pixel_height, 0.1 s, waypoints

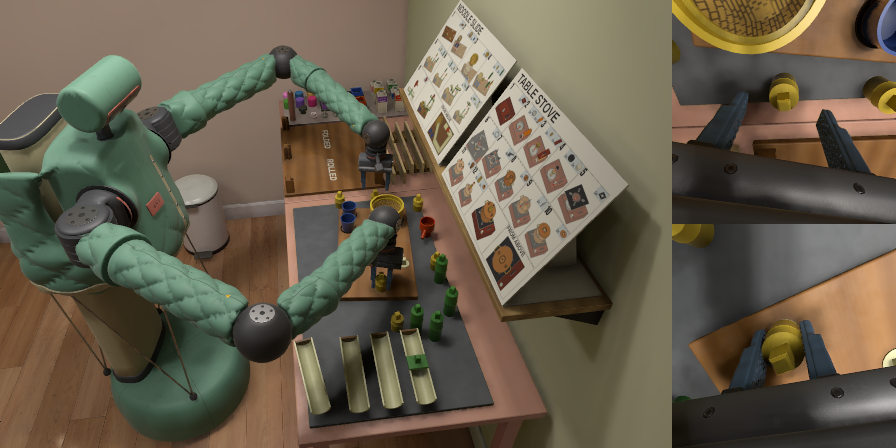R 87 1104 987, -4 98 -20, -98 0 21, 32. L 94 1061 1403, 0 100 0, -99 0 16, 70. Camera 1155, -3 66 75, 100 4 0

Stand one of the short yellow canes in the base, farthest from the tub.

R380284048500500500522 L375185093500500500500
